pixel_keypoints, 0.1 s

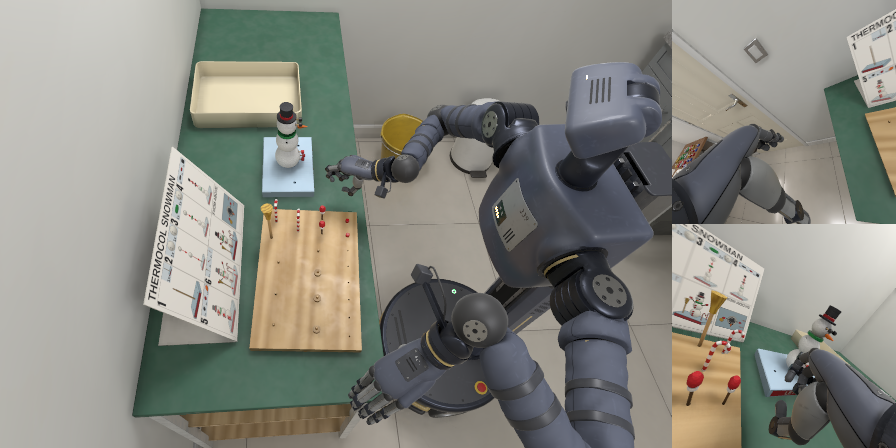R 2 -111 1246, -47 45 75, -78 -62 -12, 17, tips 17 25 106, 17 69 108, 7 44 74, -10 40 66, -22 39 60. L 83 263 721, -7 54 84, 87 -37 31, 96, tips 15 12 123, 21 -106 124, 4 -106 125, -13 -107 122, -28 -104 102. Base. Camera 1090, 7 -54 -84

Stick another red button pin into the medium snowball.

R520419487508456494497447492t500500500i500500500m500500499r500500500l500500500
